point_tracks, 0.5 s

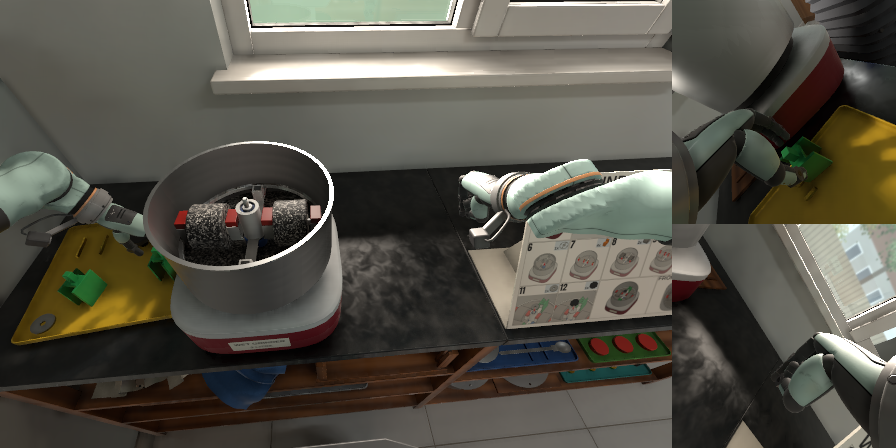R 226 -24 513, 10 46 88, -24 -85 47, 0, tips 18 36 68, 15 37 103, 5 36 63. L -368 55 586, -1 66 75, -100 4 -5, 43, tips 13 -11 104, 18 -67 105, 3 -67 105. Base. Camera 565, 1 -66 -75
0: (487.9, 166.9, 0.407)
1: (465.4, 214.3, 0.508)
2: (460.4, 204.9, 0.518)
3: (0.018, 0.036, 0.068)
4: (0.015, 0.037, 0.103)
5: (0.005, 0.036, 0.063)
10: (120.4, 208.4, 0.496)
11: (136.2, 250.8, 0.584)
12: (168.6, 249.4, 0.588)
13: (0.013, -0.011, 0.104)
14: (0.018, -0.067, 0.105)
15: (0.003, -0.067, 0.105)
base: (0.000, 0.000, 0.000)

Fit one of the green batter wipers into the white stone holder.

0: (487.8, 166.8, 0.407)
1: (465.4, 214.3, 0.508)
2: (460.4, 204.9, 0.518)
3: (0.018, 0.037, 0.067)
4: (0.015, 0.039, 0.104)
10: (127.2, 215.3, 0.511)
11: (141.7, 255.6, 0.599)
12: (173.1, 254.2, 0.603)
14: (0.017, -0.067, 0.105)
15: (0.003, -0.068, 0.105)
